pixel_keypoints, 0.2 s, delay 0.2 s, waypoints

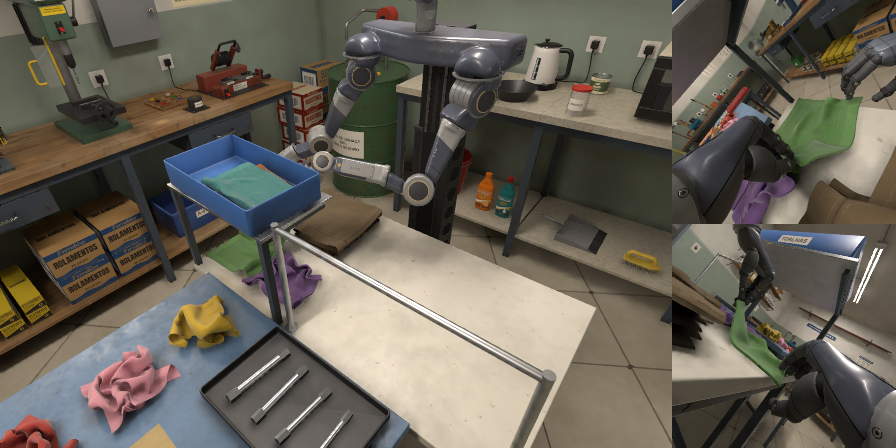R -309 -10 1470, -1 98 -21, -7 -21 -98, 45, tips 15 17 125, 22 77 126, 4 77 125, -12 77 122, -28 78 110. L -170 -7 1304, -11 89 44, 93 -6 36, 0, tips 16 -39 125, 22 -53 126, 2 -50 125, -13 -47 121, -28 -49 110. Base. Camera 845, -5 -81 -58

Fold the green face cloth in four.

R417453488417502488413497487t501500500i500500500m498501501r500501500l500500500 L450445500451495500445496500t505457475i497525488m503509495r500499500l500500500 B500501500
